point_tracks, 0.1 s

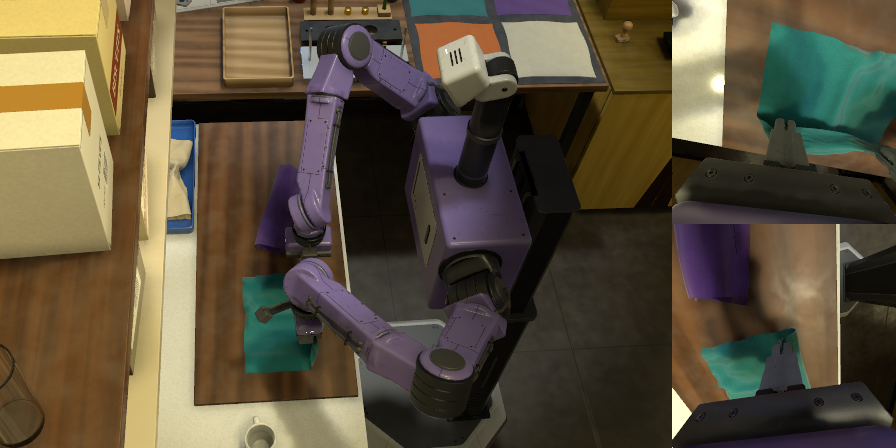R -64 95 1767, -6 59 81, 100 -3 9, 2. L -63 230 1652, -6 59 81, -13 -81 58, 3. Base. Camera 1540, 6 -59 -81
0: (307.7, 234.7, 1.670)
1: (300.9, 266.4, 1.766)
2: (311.1, 266.0, 1.768)
10: (306.3, 305.6, 1.555)
11: (303.9, 330.2, 1.659)
12: (305.2, 340.0, 1.645)
base: (0.000, 0.000, 0.000)

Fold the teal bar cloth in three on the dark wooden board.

0: (298.7, 236.6, 1.674)
1: (292.0, 268.1, 1.769)
2: (302.8, 267.7, 1.772)
10: (291.7, 308.6, 1.559)
11: (290.1, 332.7, 1.663)
12: (291.2, 343.0, 1.649)
